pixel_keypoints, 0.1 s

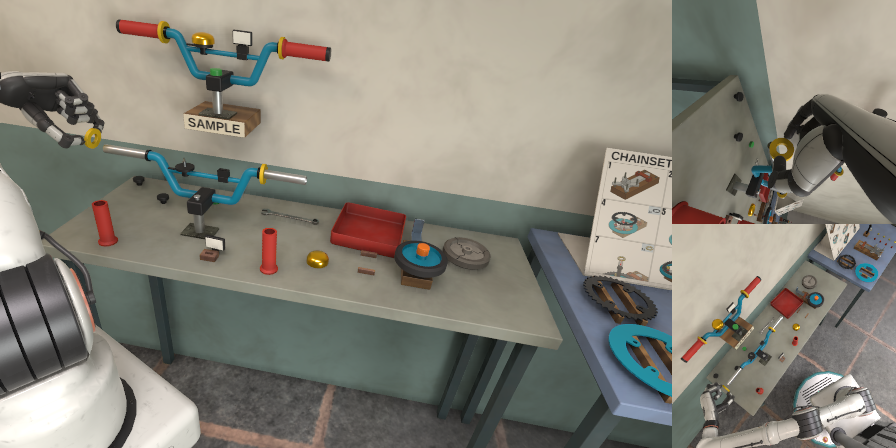R -579 -206 965, 73 62 27, 17 -55 82, 24, tips 25 35 155, 24 96 157, 9 63 89, -14 62 79, -31 60 72. Base. Camera 1377, 10 -85 -52

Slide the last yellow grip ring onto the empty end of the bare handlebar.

R210329514255379522262372507t501515495i502485494m500500500r500500499l501500500 B500500500
